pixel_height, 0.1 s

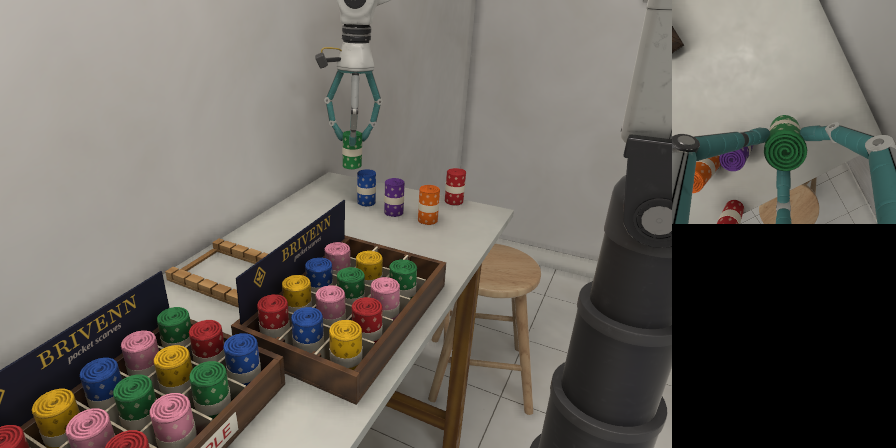R 28 364 1124, -5 100 -2, 0 2 100, 38, tips 0 -23 199, 22 13 199, -23 13 199. Base. Camera 531, -1 46 89, 100 2 0

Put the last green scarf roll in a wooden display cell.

R356144172498527500485t500513497i482490494m520490494 B500500500
